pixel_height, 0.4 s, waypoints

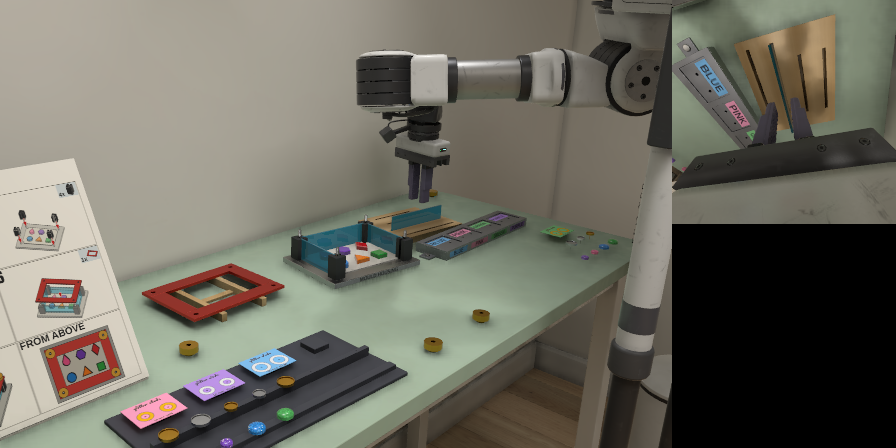R 183 422 1466, -1 100 0, -63 -1 77, 20. Base. Camera 499, 1 32 95, 100 -3 0

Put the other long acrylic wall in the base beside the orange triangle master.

R417211040500500499500 B500500500
